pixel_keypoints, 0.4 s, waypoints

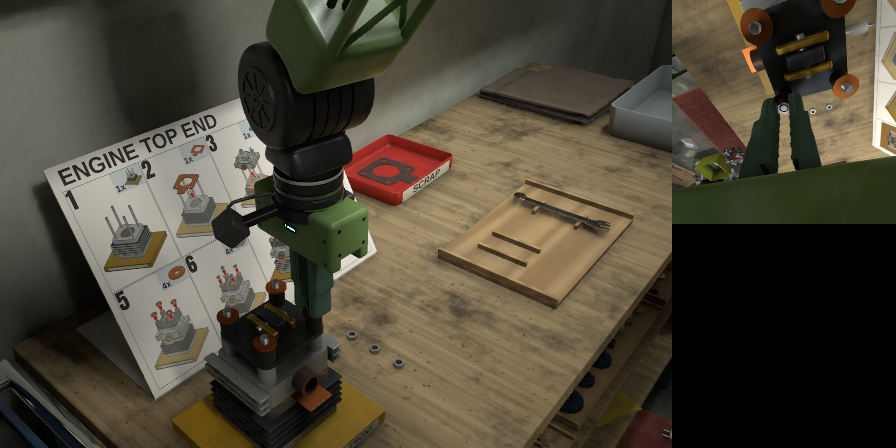R -24 90 684, 1 84 54, -69 -38 62, 12. Base. Camera 614, -1 -84 -54

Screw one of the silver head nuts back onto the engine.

R473480499478637502476618498 B500500500
